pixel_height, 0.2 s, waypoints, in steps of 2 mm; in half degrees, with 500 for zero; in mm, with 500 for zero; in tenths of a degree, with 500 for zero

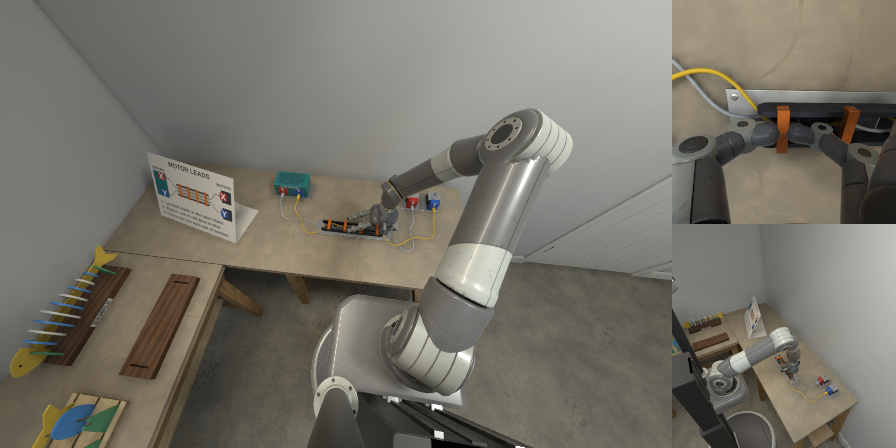R 182 869 506, -7 100 1, -99 -7 13, 5, tips 0 -17 156, 30 125 157, 0 12 159, -30 126 156. Base. Camera 1693, 0 85 53, 100 0 0

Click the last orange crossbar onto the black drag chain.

R375230408501500500495t500511494i500502499m500480488r500500500 B500500499
